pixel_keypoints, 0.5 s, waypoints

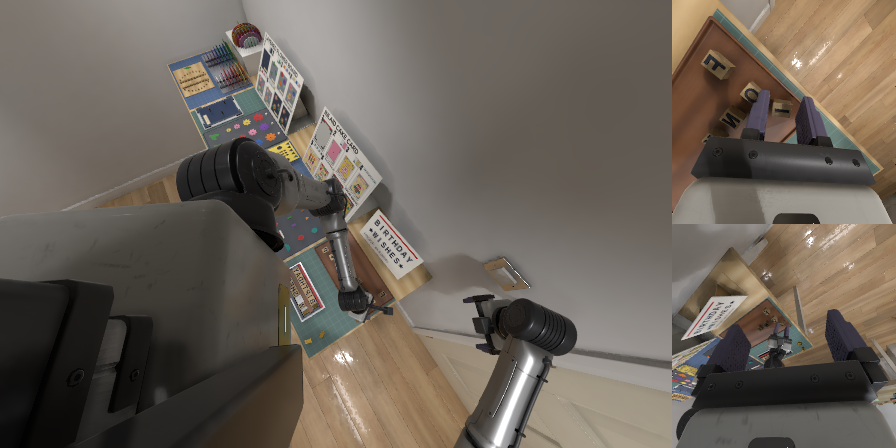R 355 245 556, 0 38 93, 9 92 -37, 94. L 116 324 841, 38 51 77, -43 83 -34, 35. Base. Head 85 68. Camera 1776, 0 -38 -93

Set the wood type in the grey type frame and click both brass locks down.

R676648501 L519616523527635524531620517 B500500500
